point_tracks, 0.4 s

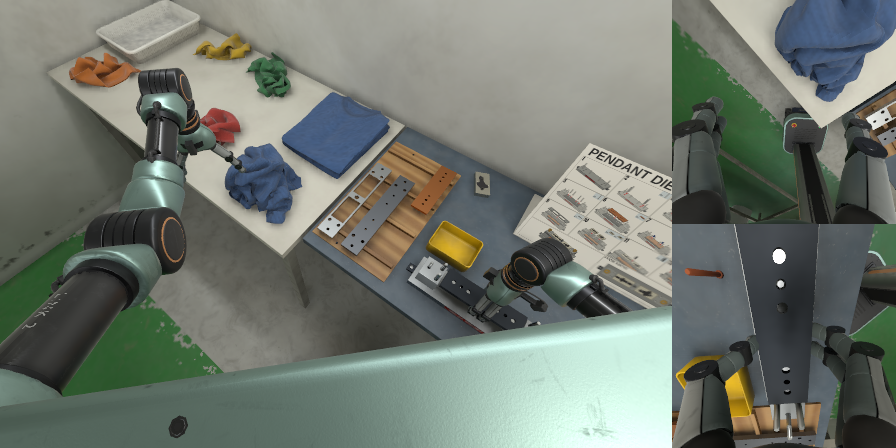R 364 190 733, -2 52 85, -62 67 -42, 52, tips 0 -34 145, 12 34 147, -12 34 147. L -319 -136 759, 0 50 86, 99 -12 7, 126, tips 0 75 145, 12 -74 147, -12 -74 147. Base. Camera 807, 0 -50 -87
0: (506.8, 282.6, 0.631)
1: (487.8, 288.5, 0.748)
2: (476.0, 310.9, 0.718)
3: (0.000, -0.034, 0.145)
4: (0.012, 0.034, 0.147)
5: (-0.012, 0.034, 0.147)
10: (191.2, 134.7, 0.656)
11: (239.7, 167.2, 0.764)
12: (181.6, 173.3, 0.754)
13: (0.000, 0.075, 0.145)
14: (0.012, -0.074, 0.147)
15: (-0.012, -0.074, 0.147)
base: (0.000, 0.000, 0.000)

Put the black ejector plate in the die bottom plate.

0: (506.4, 282.5, 0.630)
1: (486.2, 290.7, 0.745)
2: (476.9, 308.4, 0.721)
3: (0.000, -0.003, 0.134)
4: (0.012, 0.008, 0.140)
5: (-0.012, 0.008, 0.140)
10: (190.8, 134.8, 0.655)
11: (239.4, 167.3, 0.764)
12: (181.4, 173.4, 0.754)
base: (0.000, 0.000, 0.001)
